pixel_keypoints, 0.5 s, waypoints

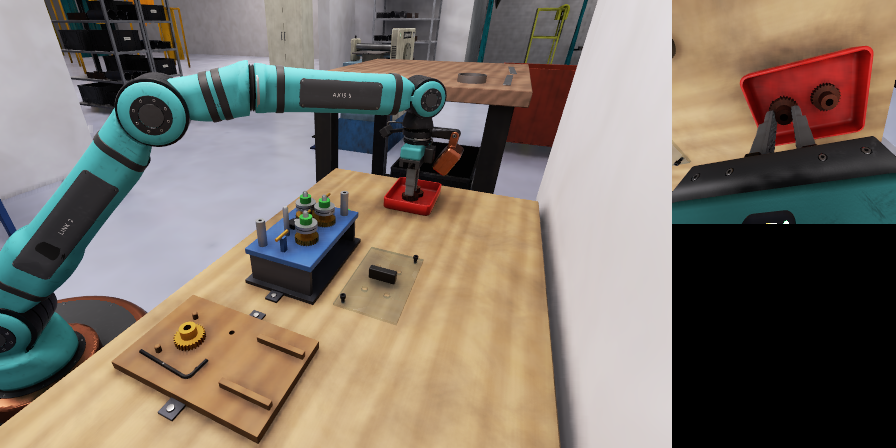R 192 -91 896, 0 87 49, 42 -45 79, 23. Camera 412, 0 -87 -49

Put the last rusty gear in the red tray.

R578388510572459513575451506
